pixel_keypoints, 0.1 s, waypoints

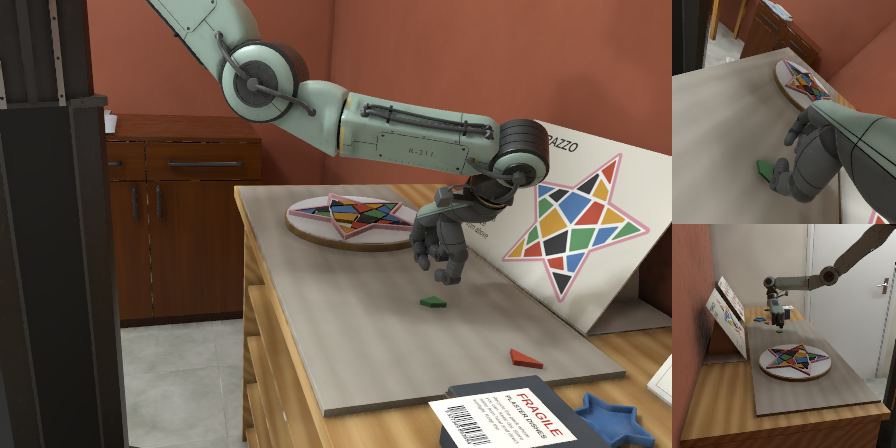R 157 84 861, -7 94 34, -35 -35 87, 13, tips 22 34 128, 24 79 130, 8 52 90, -14 48 80. Base. Camera 409, 7 -94 -34

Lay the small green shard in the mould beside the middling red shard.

R614486477610601474598586480t500500499i500500500m500500500r500500500 B500500500
